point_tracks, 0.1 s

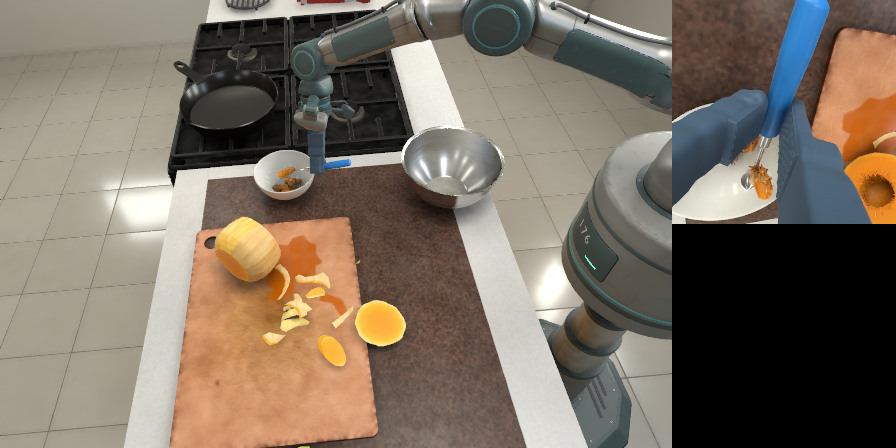R -44 -132 1117, 0 83 56, -7 56 -83, 14. Camera 1792, -4 -63 -77
0: (315.0, 117.8, 1.050)
1: (317.0, 163.3, 1.131)
2: (315.6, 170.0, 1.102)

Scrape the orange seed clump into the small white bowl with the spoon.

0: (312.8, 112.6, 1.061)
1: (317.6, 157.9, 1.141)
2: (316.4, 162.1, 1.125)
